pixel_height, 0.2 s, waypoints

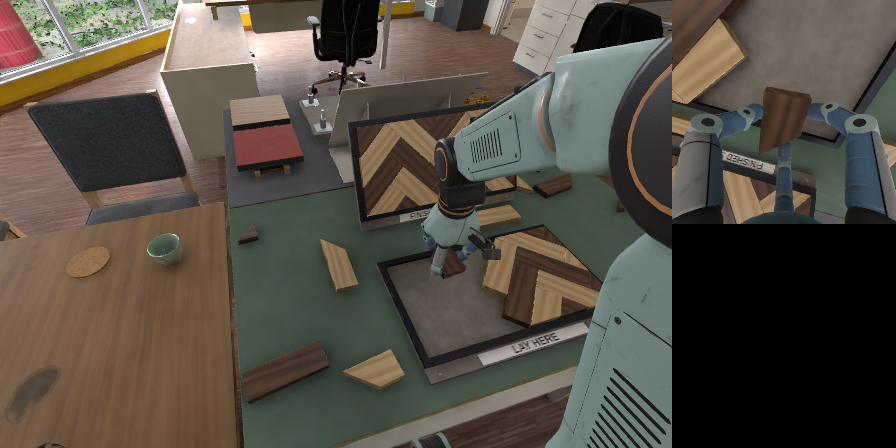R 224 515 399, 13 99 6, -99 13 2, 56, tips 0 -35 147, 32 19 146, -32 19 147. Base. Camera 601, 0 72 69, 100 0 0

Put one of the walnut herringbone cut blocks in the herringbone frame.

R464245084500547495486t500505499i497496499m503497499 B500500500
